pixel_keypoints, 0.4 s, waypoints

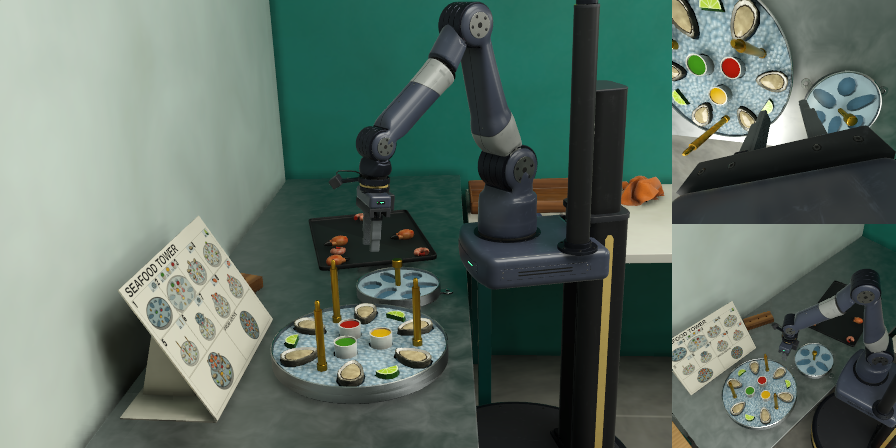R 79 42 1658, -4 96 27, -24 -27 93, 44. Base. Camera 761, -7 -95 -32

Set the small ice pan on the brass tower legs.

R555462585561538587554525585 B500500500
